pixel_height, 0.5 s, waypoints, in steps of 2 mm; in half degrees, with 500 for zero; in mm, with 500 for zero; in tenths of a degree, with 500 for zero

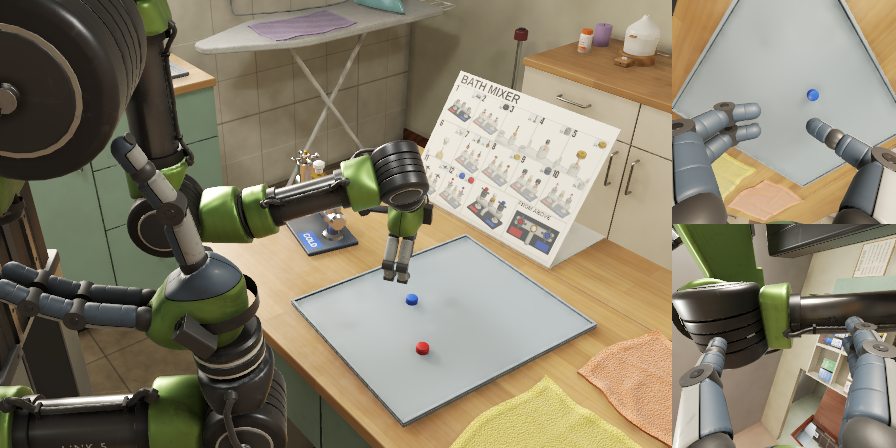R -192 262 421, -72 -69 -5, -69 72 -6, 126, tips 0 -75 146, 12 74 147, -12 74 147. L 113 683 950, 0 100 3, 31 -2 95, 44, tips 0 31 129, 12 -30 131, -12 -30 130. Base. Camera 1666, 0 53 85, 100 0 0

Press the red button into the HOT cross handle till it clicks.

R070223702500500500500i500500500m500500500 L425317469500501499501t500500500i500499500m500500500 B500500500
